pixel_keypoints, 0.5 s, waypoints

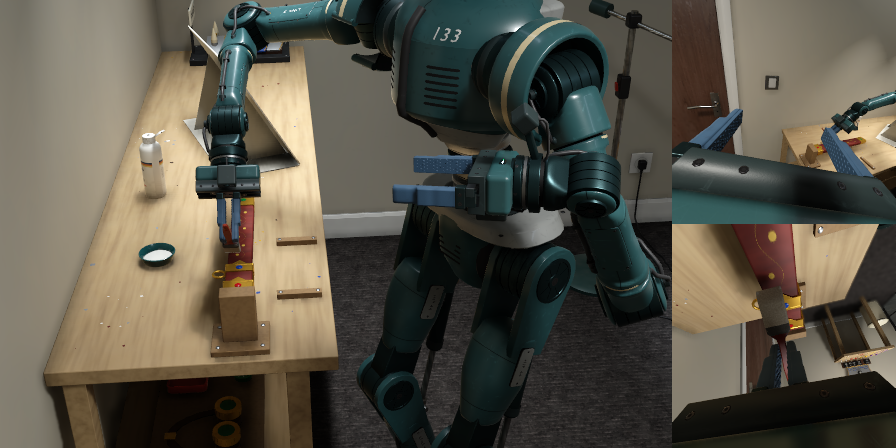R -186 18 1500, 4 96 -27, 100 -3 4, 10. L 95 -55 1049, -96 -5 28, 28 -35 89, 110. Base. Camera 890, -2 -88 -48

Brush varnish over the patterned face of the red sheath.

R395422496391520495402519495 L676436500 B500500500
